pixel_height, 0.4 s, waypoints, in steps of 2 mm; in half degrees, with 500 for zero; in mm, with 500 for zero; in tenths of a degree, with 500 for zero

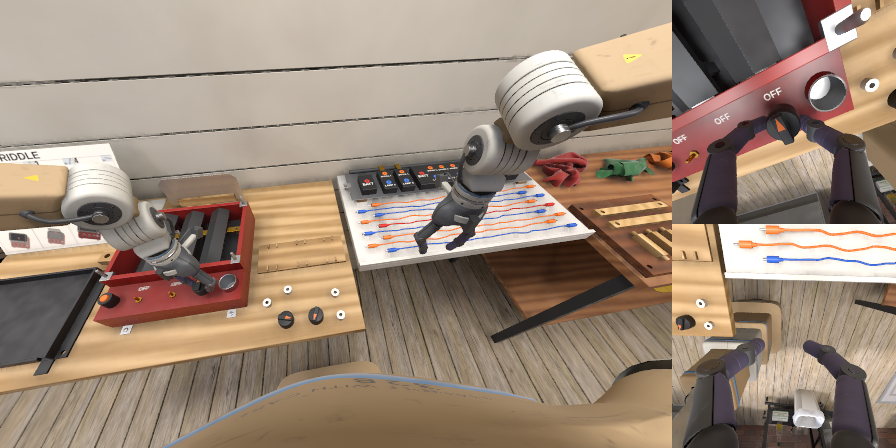R 221 407 271, 0 100 -1, 99 0 14, 45, tips 0 -31 146, 0 30 146. L -335 527 236, 1 100 0, 97 -1 -25, 30, tips 0 23 145, 0 -24 146. Base. Camera 1456, 0 77 64, 100 0 0

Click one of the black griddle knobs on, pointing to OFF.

R436246524500500500499t500500500i500500500 L202286460500500500485t500474489i500539481 B500500500
